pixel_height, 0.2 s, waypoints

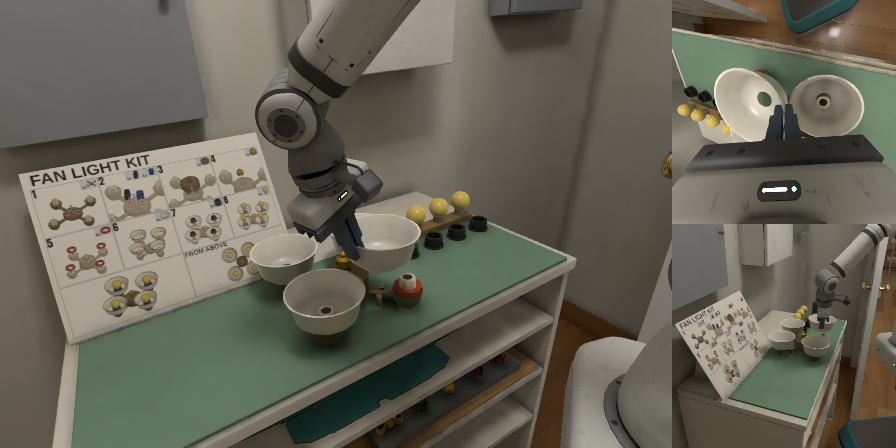R 6 273 485, 26 94 24, -68 35 -64, 3. Base. Camera 429, -3 43 90, 100 7 0

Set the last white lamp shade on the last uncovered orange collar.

R381249139501499499497 B500500500
